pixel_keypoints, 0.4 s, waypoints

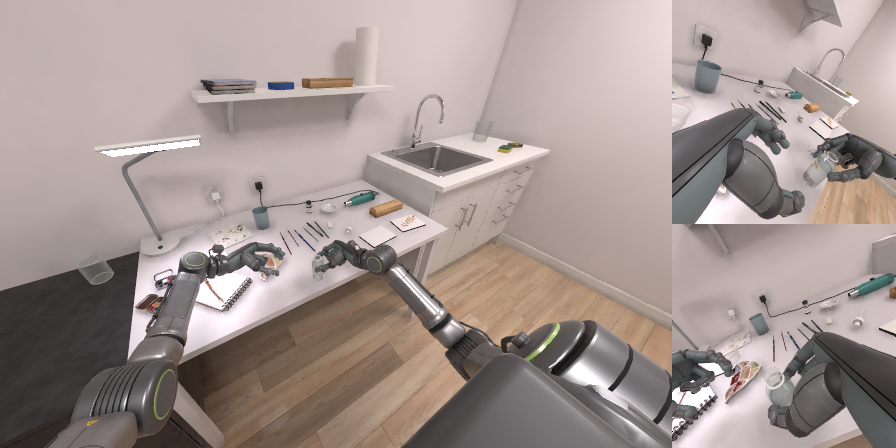R -63 140 835, -82 51 27, -8 -56 82, 23, tips 18 27 148, 18 82 149, 7 53 75, -12 50 67, -26 50 61. L -202 135 799, 88 39 26, 0 56 -83, 66, tips 18 -14 148, 28 -98 149, 8 -98 149, -12 -48 79, -26 -46 71. Head -32 34. Camera 674, 0 -83 -56

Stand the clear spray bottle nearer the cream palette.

R495543483468571491469563476t501517496i502485496m500500500r500500500l500500500 L406538500438573494443543505t500500500i500500500m500500500r500500500l500500500
